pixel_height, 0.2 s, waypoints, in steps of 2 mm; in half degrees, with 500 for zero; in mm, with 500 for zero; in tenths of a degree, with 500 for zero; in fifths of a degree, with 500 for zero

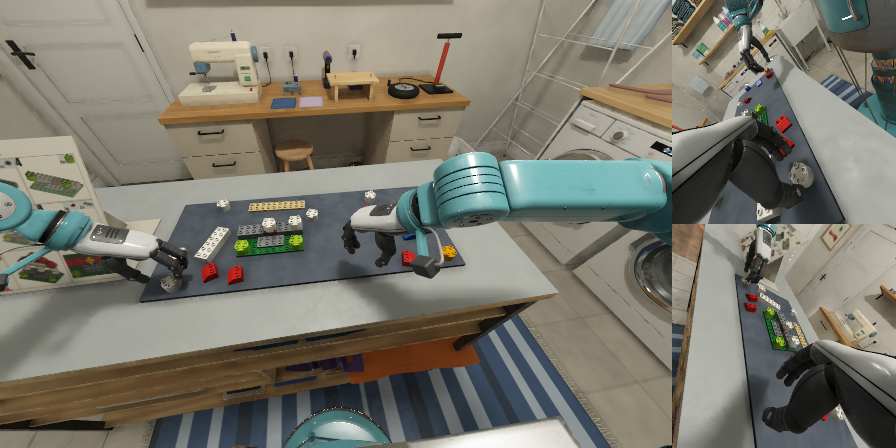R 59 357 254, 0 100 0, -78 0 62, 43, tips 15 18 124, 23 76 126, 6 75 125. L -352 398 232, 0 100 0, -96 0 -29, 45, tips 15 -17 124, 24 -77 125, 6 -77 125. Base. Head -7 47. Camera 1317, 0 73 68, 100 0 0

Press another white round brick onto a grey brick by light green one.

R365252480500500500499t500500500m500500500 L162275456500500500501t500500500i500500500m500500500 E501500
